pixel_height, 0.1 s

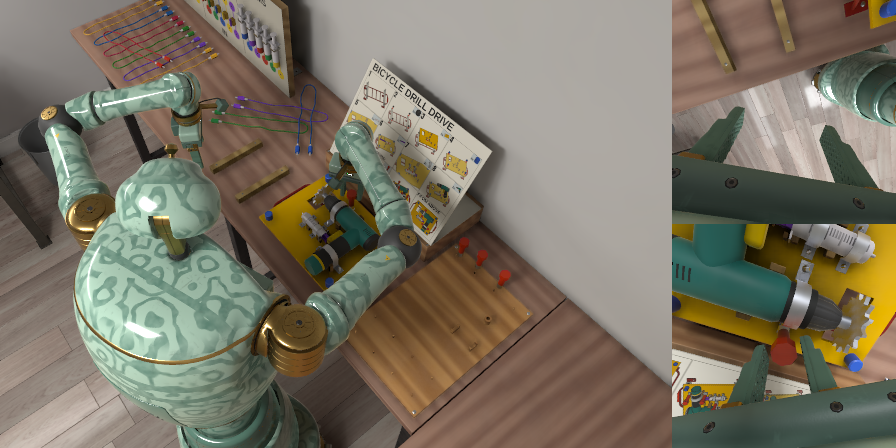R 38 1203 915, -1 100 1, -95 -1 32, 34. L -355 1123 991, 1 100 0, 13 0 -99, 81. Base. Camera 1349, 0 83 56, 100 0 0

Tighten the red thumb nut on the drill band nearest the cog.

R351192145500500500482 L198150226 B500500500
